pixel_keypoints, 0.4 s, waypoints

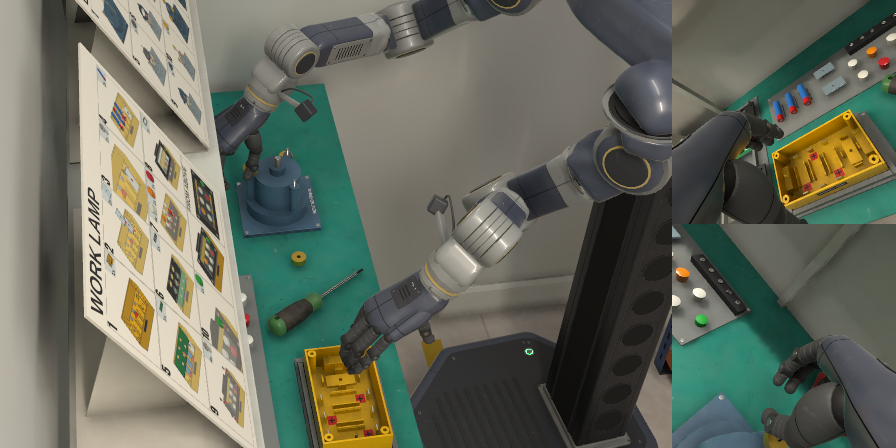R -167 -80 1870, -3 71 70, -87 33 -36, 26, tips 20 29 124, 24 70 126, 6 70 125, -10 41 66, -21 39 59. L 72 167 1551, -3 71 71, 96 -17 21, 96, tips 15 12 123, 21 -106 124, 4 -106 125, -13 -107 122, -28 -104 102. Base. Camera 2146, 3 -71 -70

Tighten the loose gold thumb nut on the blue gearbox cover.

R392336506408411506382425505t493499500i500499500m500500500r500500500l500500500 L557592500 B500500500
